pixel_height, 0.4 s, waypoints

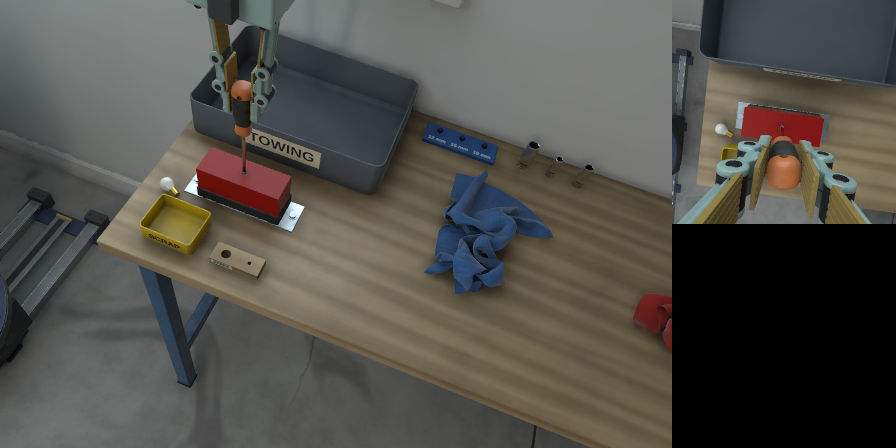R -69 571 620, 0 100 0, 94 0 -34, 32. Camera 825, 10 81 57, 99 -12 0

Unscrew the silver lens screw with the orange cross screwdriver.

R244098252500422500490
